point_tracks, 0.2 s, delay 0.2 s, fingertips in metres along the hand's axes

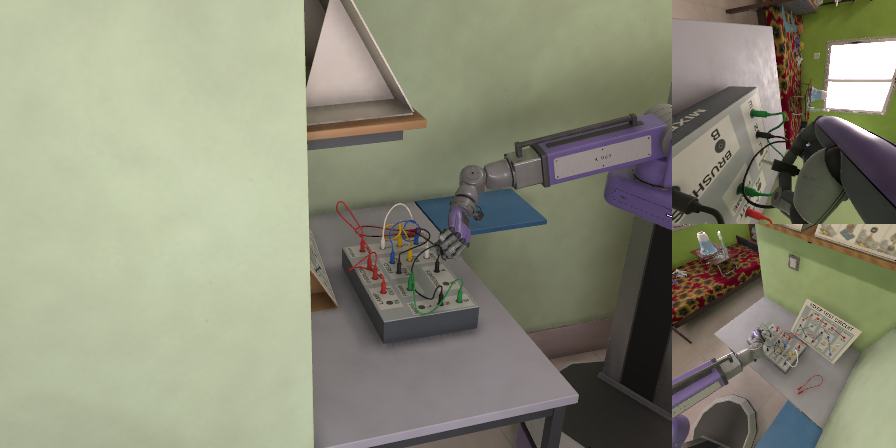R 260 85 1923, -70 70 13, 29 44 -85, 0, tips 15 37 104, 19 56 103, 7 32 70, -8 29 64, -17 31 56. Base. Camera 1928, 0 -88 -47
0: (471.3, 223.4, 1.907)
1: (435.7, 254.7, 1.931)
2: (438.8, 258.5, 1.914)
3 thumb: (0.015, 0.037, 0.104)
4 index: (0.019, 0.056, 0.103)
5 middle: (0.007, 0.032, 0.070)
6 ring: (-0.008, 0.029, 0.064)
7 little: (-0.017, 0.031, 0.056)
base: (0.000, 0.000, 0.000)

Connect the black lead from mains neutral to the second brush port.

0: (469.7, 241.1, 1.932)
1: (434.6, 271.9, 1.957)
2: (437.7, 275.8, 1.939)
3 thumb: (0.019, 0.055, 0.092)
4 index: (0.023, 0.040, 0.091)
6 ring: (-0.008, 0.029, 0.063)
7 little: (-0.016, 0.031, 0.057)
